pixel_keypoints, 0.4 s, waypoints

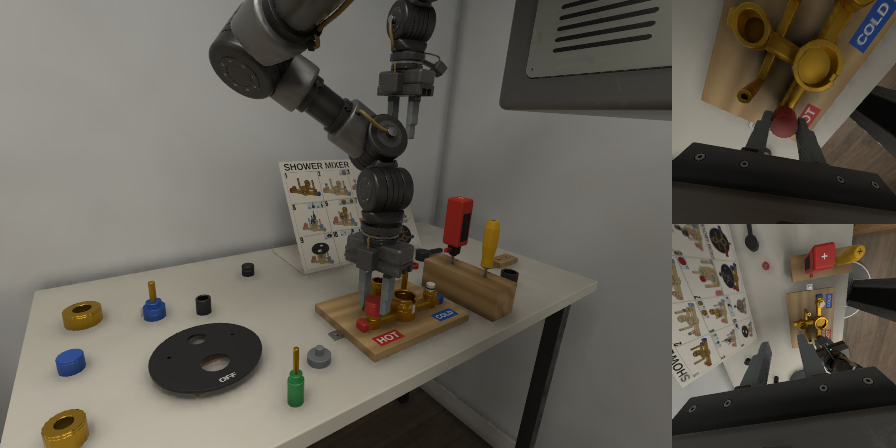R 137 -194 762, -4 96 29, 64 25 -73, 37. L 70 142 650, -5 96 28, 76 22 -61, 34. Base. Camera 386, 4 -96 -29

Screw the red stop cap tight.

R569272500 L543522500547624499530607502 B500500500
